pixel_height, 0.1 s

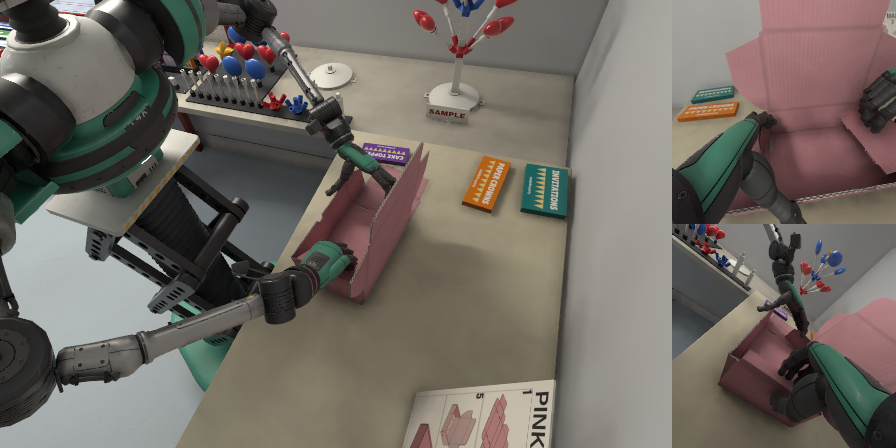R -90 705 419, 14 97 22, 47 -26 85, 30, tips 16 25 124, 21 69 125, 4 70 125, -12 66 122, -27 68 109. L -23 715 609, -14 81 -57, -94 8 34, 96, tips 14 33 110, 21 -126 110, 7 -127 111, -14 -129 107, -30 -122 87. Base. Camera 773, -9 79 61, 99 11 0

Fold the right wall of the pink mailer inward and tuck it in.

R330270068500503501496t500502500i500499500m500501500r500500500l500500500 L359202052501500502500t498498501i500501501m496501501r501502501l500500500 B500500500
